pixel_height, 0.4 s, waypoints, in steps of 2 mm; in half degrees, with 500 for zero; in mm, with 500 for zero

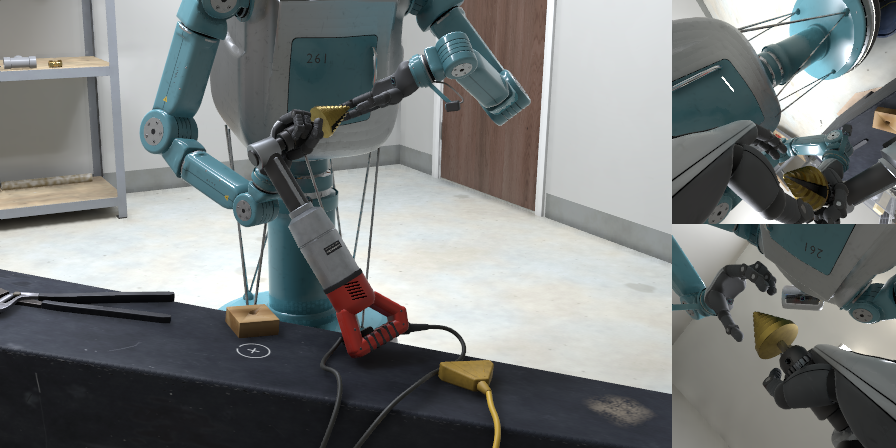R -44 287 1696, 55 -46 -70, -10 -86 49, 0, tips 41 59 104, 20 40 82, 5 37 79. L 31 280 1804, -81 29 -51, 43 -31 -85, 75, tips 15 -2 124, 21 -92 126, 4 -92 125. Camera 1101, 0 27 96, 100 0 0

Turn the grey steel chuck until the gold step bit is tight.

R310122408500503503500t493515492i500505468m501504471 L341111409517491504499t500500500i500500500m500500500
